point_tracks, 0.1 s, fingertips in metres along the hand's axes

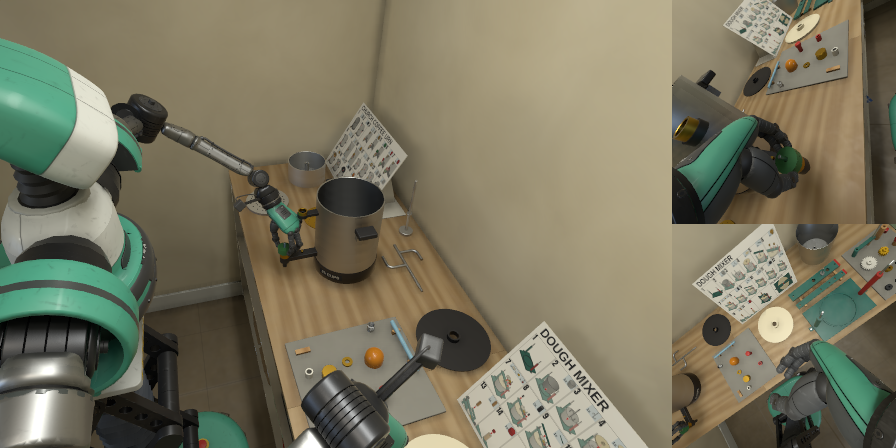R 36 239 604, -23 -3 97, 58 80 16, 30, tips 15 24 125, 24 69 125, 6 69 125, -10 40 66, -22 39 60. L -153 69 1338, -7 77 64, -84 -39 38, 32, tips 15 -22 124, 24 -69 125, 6 -69 125, -10 -43 56, -22 -42 51. Base. Camera 1034, 6 -77 -64
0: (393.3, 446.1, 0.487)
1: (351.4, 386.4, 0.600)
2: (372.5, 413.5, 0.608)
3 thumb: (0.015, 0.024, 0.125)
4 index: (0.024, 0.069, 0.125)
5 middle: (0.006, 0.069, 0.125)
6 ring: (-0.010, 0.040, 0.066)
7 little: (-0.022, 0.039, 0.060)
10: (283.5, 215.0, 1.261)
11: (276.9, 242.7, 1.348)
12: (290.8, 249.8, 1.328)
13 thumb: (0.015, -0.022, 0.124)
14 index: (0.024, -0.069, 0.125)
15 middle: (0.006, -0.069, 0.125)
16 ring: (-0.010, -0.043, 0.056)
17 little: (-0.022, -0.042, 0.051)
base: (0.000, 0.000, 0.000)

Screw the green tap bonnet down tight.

0: (393.3, 446.0, 0.487)
1: (351.4, 386.4, 0.600)
2: (372.4, 413.4, 0.608)
6 ring: (-0.010, 0.040, 0.065)
7 little: (-0.021, 0.039, 0.060)
10: (283.6, 214.8, 1.261)
11: (279.1, 243.3, 1.346)
12: (288.6, 248.8, 1.330)
13 thumb: (0.014, -0.038, 0.121)
14 index: (0.023, -0.060, 0.123)
15 middle: (0.006, -0.061, 0.122)
17 little: (-0.021, -0.041, 0.051)
